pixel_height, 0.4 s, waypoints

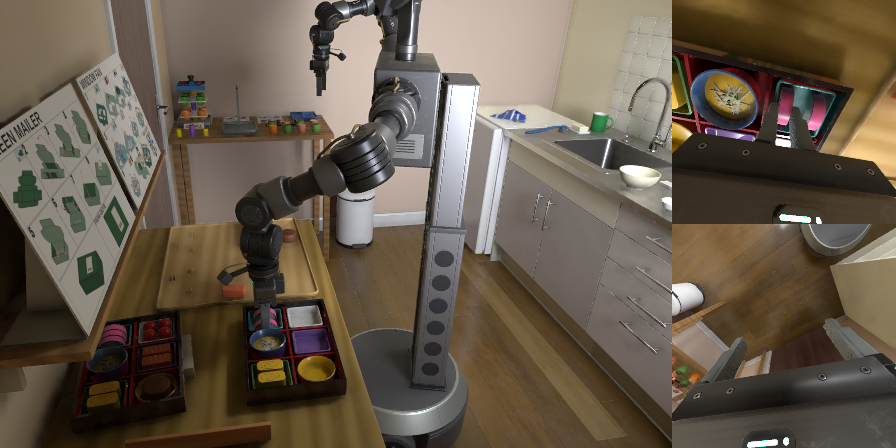R -51 405 2069, 0 100 0, -11 0 -99, 110. L -148 709 961, 0 100 0, -18 0 98, 17. Base. Camera 753, 1 43 90, 100 -2 0

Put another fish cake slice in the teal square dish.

R320089348 L265319044500500500504 B500500500
